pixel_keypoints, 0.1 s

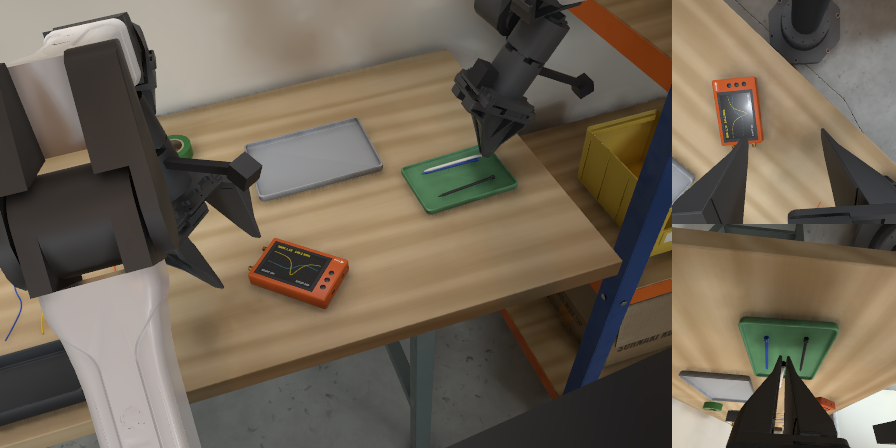R 216 -106 883, -42 72 55, 27 68 -68, 5. L -111 33 681, 31 73 61, -43 68 -59, 75. Camera 621, -9 -69 -72

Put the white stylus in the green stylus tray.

R700290510647391508654404511 L348415500374591500420499500
